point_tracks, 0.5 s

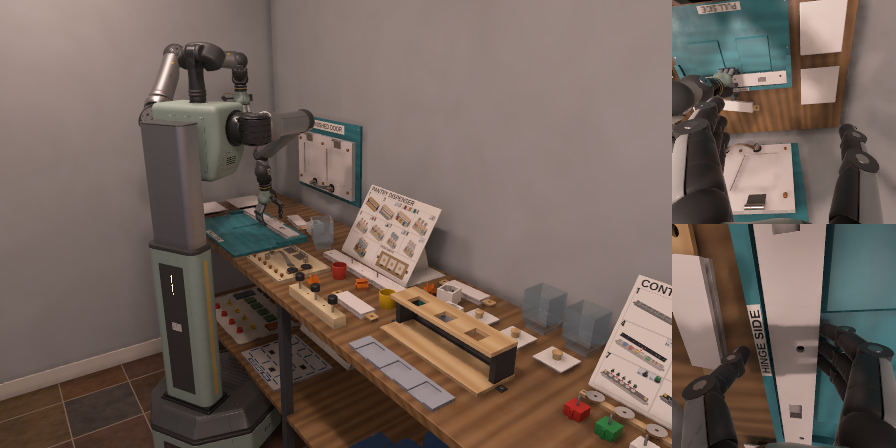R -305 -27 2439, 12 91 39, -83 31 -47, 78, tips 0 -49 145, 23 47 147, 0 47 146, -23 47 147. L -448 -486 2481, 0 95 31, -41 -28 87, 126, tips 0 76 145, 23 -74 147, 0 -74 147, -23 -74 147. Base. Camera 1619, 0 -95 -32
0: (266.1, 193.5, 2.392)
1: (279.5, 214.2, 2.462)
2: (261.1, 220.5, 2.416)
3: (0.000, -0.049, 0.145)
4: (0.023, 0.047, 0.147)
5: (0.000, 0.047, 0.146)
6: (-0.023, 0.047, 0.147)
10: (240.2, 96.0, 2.444)
11: (237.9, 120.0, 2.544)
12: (245.6, 123.4, 2.417)
13: (0.000, 0.076, 0.145)
14: (0.023, -0.074, 0.147)
15: (0.000, -0.074, 0.147)
16: (-0.023, -0.074, 0.147)
base: (0.000, 0.000, 0.000)

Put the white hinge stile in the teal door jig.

0: (267.6, 193.2, 2.396)
1: (280.7, 213.9, 2.466)
2: (262.8, 220.0, 2.421)
4: (0.023, 0.045, 0.147)
5: (0.000, 0.045, 0.146)
6: (-0.023, 0.046, 0.146)
10: (240.3, 96.0, 2.444)
11: (238.0, 120.0, 2.544)
12: (245.7, 123.4, 2.418)
